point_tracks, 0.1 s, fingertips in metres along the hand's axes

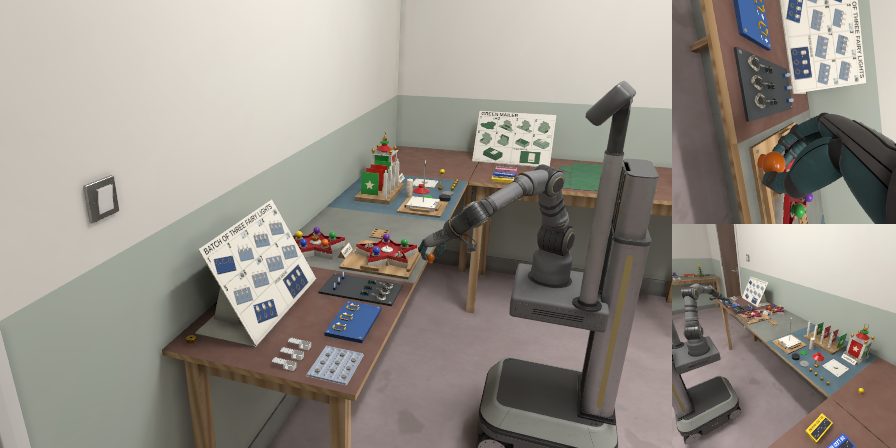R 302 102 1799, -2 65 76, -100 -2 -2, 17, tips 13 23 104, 20 55 105, 5 51 104. Base. Camera 1640, -1 -93 -37
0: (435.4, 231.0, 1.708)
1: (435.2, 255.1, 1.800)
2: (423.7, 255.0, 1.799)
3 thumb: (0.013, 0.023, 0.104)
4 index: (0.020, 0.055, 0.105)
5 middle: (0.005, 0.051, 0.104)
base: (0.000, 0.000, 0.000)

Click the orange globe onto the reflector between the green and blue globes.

0: (419.6, 224.8, 1.744)
1: (419.3, 243.7, 1.846)
2: (412.4, 243.3, 1.848)
3 thumb: (0.014, 0.038, 0.100)
4 index: (0.019, 0.048, 0.103)
5 middle: (0.005, 0.044, 0.101)
